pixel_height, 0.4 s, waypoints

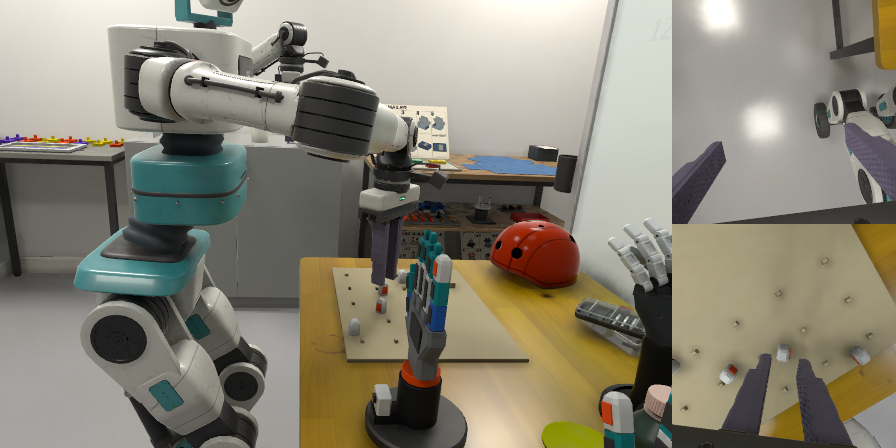R 106 347 823, 0 100 0, -63 0 -78, 28. L -119 157 1349, 0 100 0, 5 0 -100, 128. Base. Camera 432, 1 29 96, 100 -5 0

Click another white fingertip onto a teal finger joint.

R381299033500499500500 L290133275 B500500500
